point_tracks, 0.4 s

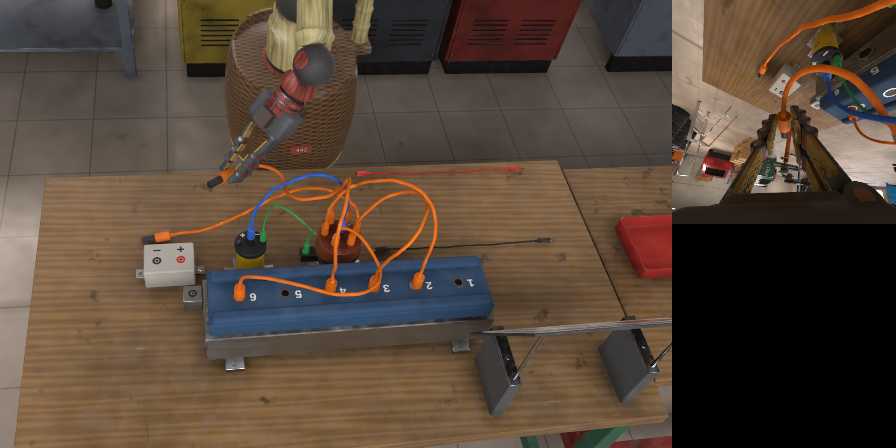R -213 -114 1539, -61 69 38, 67 71 -23, 21. Base. Camera 2262, 11 -61 -78
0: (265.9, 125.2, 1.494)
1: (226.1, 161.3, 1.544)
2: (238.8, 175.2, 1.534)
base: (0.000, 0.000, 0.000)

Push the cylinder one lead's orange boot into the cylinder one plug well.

0: (300.6, 101.9, 1.445)
1: (262.6, 149.6, 1.467)
2: (271.1, 155.3, 1.469)
